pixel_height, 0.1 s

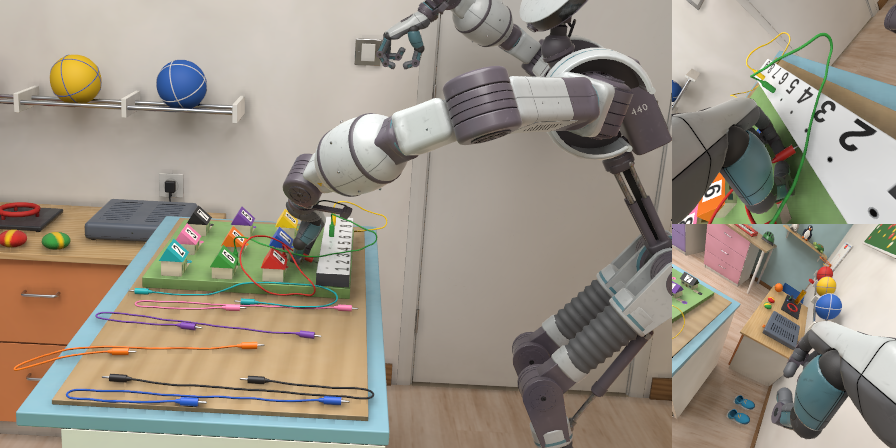R 196 287 2584, 1 100 -1, -99 1 10, 8, tips 24 38 133, 27 78 136, 8 54 93. L -55 648 1884, -26 97 5, -19 1 -98, 1, tips 24 -42 132, 27 -72 134, 9 -55 82. Base. Camera 688, 1 28 96, 100 -5 0

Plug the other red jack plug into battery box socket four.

R398068401500500500499t500501499i500500500m500500499 L298252060500500500499t501497499i501504499m500499497 B500500500
